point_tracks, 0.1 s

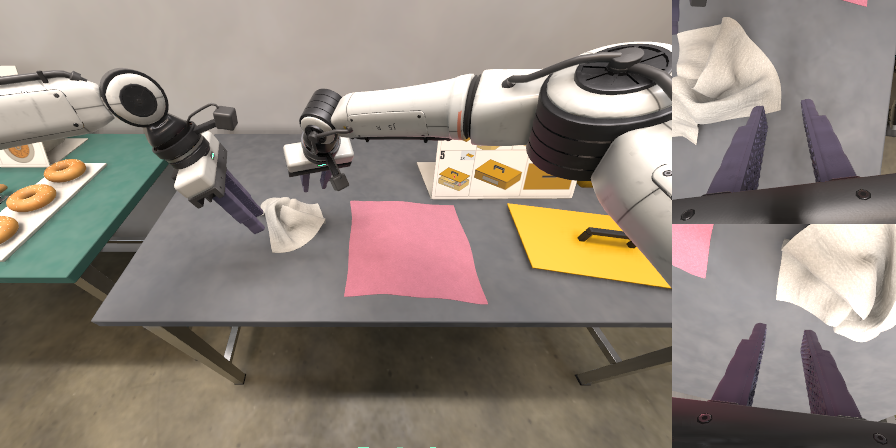R -55 -100 626, -14 24 96, -96 22 -20, 35. L -162 -10 502, 34 57 75, 25 71 -66, 35. Base. Head 0 48. Camera 503, 0 -67 -74
0: (316.8, 160.5, 0.511)
1: (323.9, 181.5, 0.632)
2: (302.7, 185.6, 0.621)
10: (212.7, 175.7, 0.412)
11: (255.4, 227.7, 0.484)
12: (254.4, 208.8, 0.520)
base: (0.000, 0.000, 0.000)
head: (0.001, 0.836)

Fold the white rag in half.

0: (317.0, 160.6, 0.513)
1: (323.7, 180.8, 0.634)
2: (302.5, 184.8, 0.623)
10: (215.7, 181.4, 0.445)
11: (255.4, 230.9, 0.511)
12: (258.2, 212.1, 0.548)
